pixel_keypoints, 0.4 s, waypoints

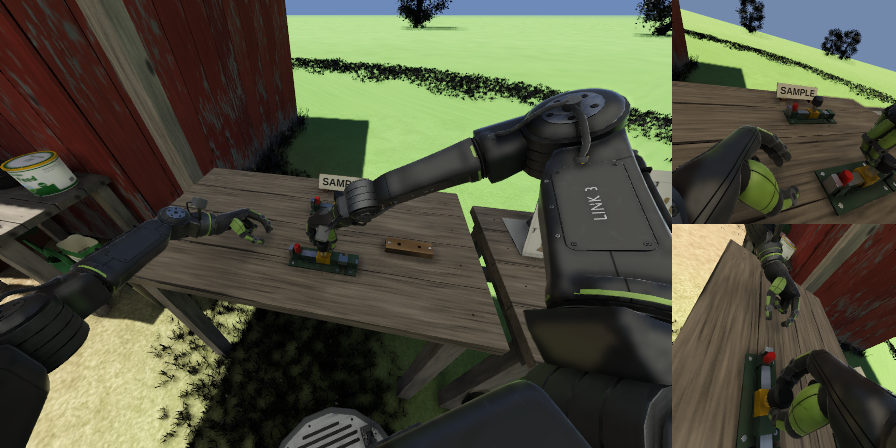R -34 55 613, 2 72 70, -77 -43 46, 29, tips 16 25 125, 24 69 126, 7 69 126, -10 41 66, -22 39 60. L -215 31 669, 76 57 33, -20 68 -71, 34, tips 15 -22 124, 24 -72 126, 6 -72 126, -10 -41 66, -21 -40 60. Base. Head -18 43. Camera 537, 0 -73 -68

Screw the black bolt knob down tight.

R484479499491532509482524492t501516495i499492498m499492497r500500497l501500497 L391479499423526495431504504t500500500i500500500m500499500r500500500l500500500 B501500500 E500500
